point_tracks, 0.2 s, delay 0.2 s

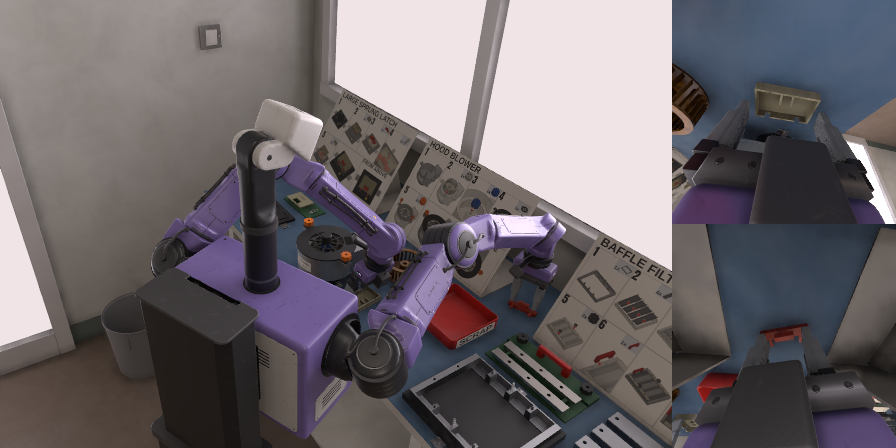R 487 194 1459, -4 84 55, 77 38 -52, 48. L 69 174 1467, -23 65 72, -76 33 -55, 94. Base. Camera 983, 4 -83 -55
0: (535.2, 261.2, 1.393)
1: (512.1, 292.6, 1.476)
2: (536.8, 304.3, 1.441)
10: (374.7, 262.3, 1.380)
11: (344.9, 299.3, 1.435)
12: (377.5, 281.7, 1.498)
base: (0.000, 0.000, 0.000)

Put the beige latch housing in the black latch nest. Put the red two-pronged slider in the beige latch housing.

0: (534.4, 264.2, 1.398)
1: (511.5, 295.2, 1.481)
2: (536.1, 307.0, 1.446)
10: (374.1, 265.7, 1.385)
11: (344.5, 302.5, 1.440)
12: (377.0, 284.8, 1.503)
